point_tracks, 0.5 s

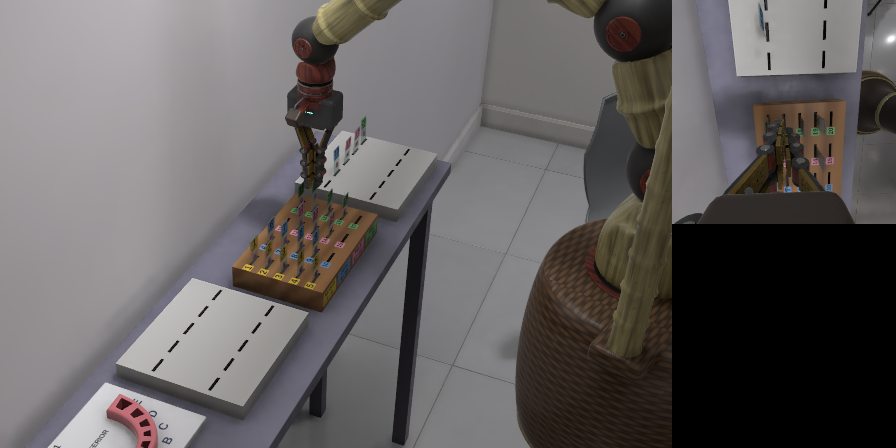R -40 -89 1823, -2 82 58, 92 24 -32, 0. Base. Camera 1083, 3 -82 -57
0: (314.1, 119.8, 1.754)
1: (309.0, 174.6, 1.826)
2: (318.7, 177.0, 1.820)
base: (0.000, 0.000, 0.000)

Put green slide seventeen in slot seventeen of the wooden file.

0: (314.8, 125.9, 1.761)
1: (309.2, 180.4, 1.833)
2: (318.8, 182.9, 1.827)
